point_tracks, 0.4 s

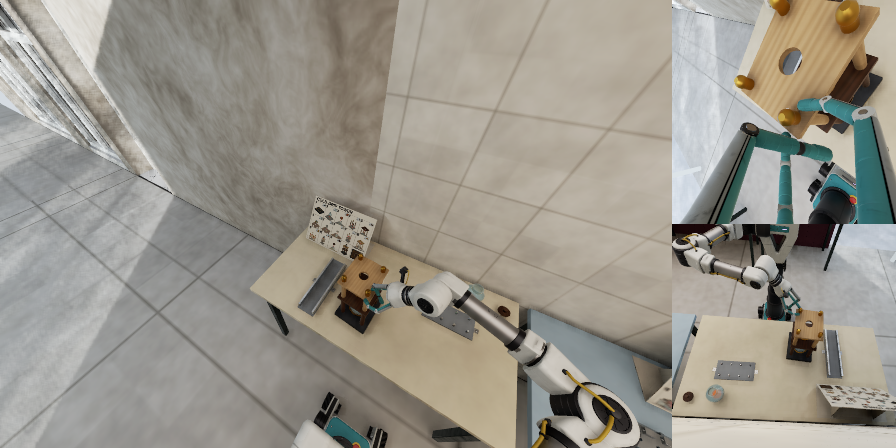R 123 261 867, -49 19 85, 59 79 16, 62, tips 0 53 154, 23 13 199, -27 18 201. Base. Camera 1146, 0 -70 -71
0: (388.3, 292.7, 0.765)
1: (360.8, 282.4, 0.860)
2: (372.7, 298.2, 0.874)
3: (0.000, 0.053, 0.154)
4: (0.023, 0.013, 0.199)
5: (-0.027, 0.018, 0.201)
base: (0.000, 0.000, 0.000)

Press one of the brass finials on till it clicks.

0: (389.6, 288.3, 0.743)
1: (361.5, 278.6, 0.838)
2: (373.3, 294.1, 0.851)
3: (0.000, 0.053, 0.155)
5: (-0.024, 0.014, 0.200)
